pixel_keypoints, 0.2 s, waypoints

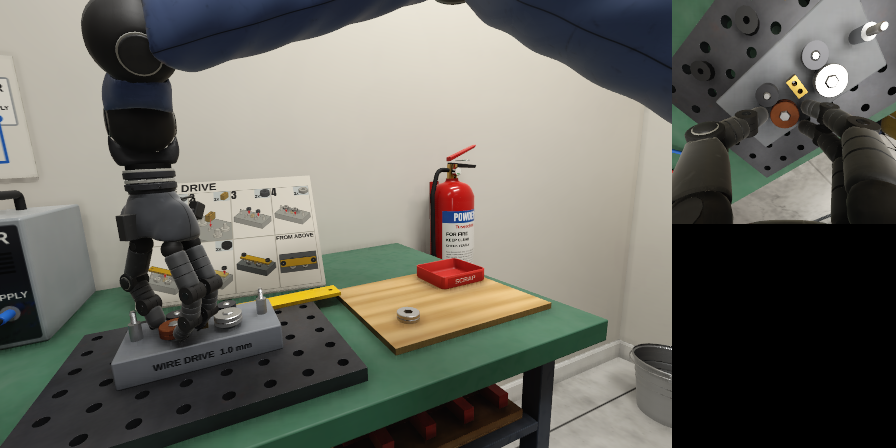R -230 131 449, 6 98 18, 93 1 -36, 41, tips 0 -33 176, 15 31 178, -15 31 178. Base. Camera 266, -6 -98 -18

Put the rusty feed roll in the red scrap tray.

R325515501325636495349642507t500505500i500496500m500496500 B500500500
